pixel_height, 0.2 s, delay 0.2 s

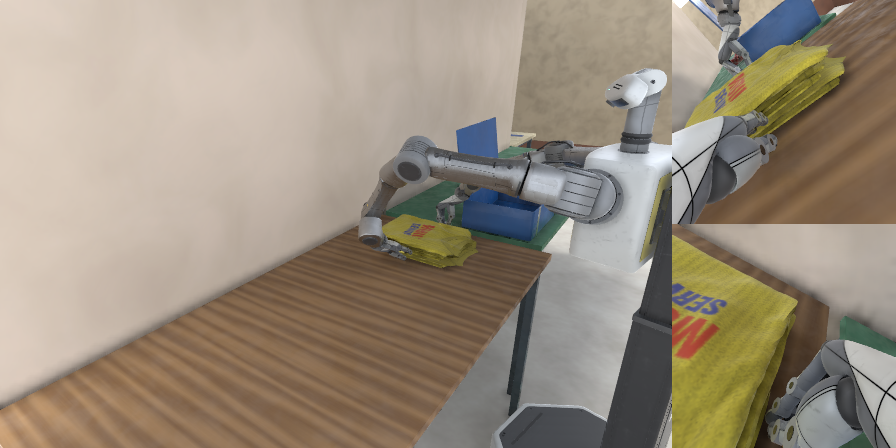R 451 706 1744, -2 98 -17, -73 10 67, 0, tips 18 44 133, 25 54 135, 7 53 135, -11 55 131. L 191 740 1417, 6 99 8, -61 10 -79, 39, tips 31 -105 101, 29 -155 104, 5 -165 111, -19 -157 106. Base. Camera 741, -1 36 93, 100 2 0

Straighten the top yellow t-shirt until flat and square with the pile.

R443226034500500500501t501503499i500502500m499500500 L393269000500500500499t500500500i500500500m500500500r500500499 B500500500
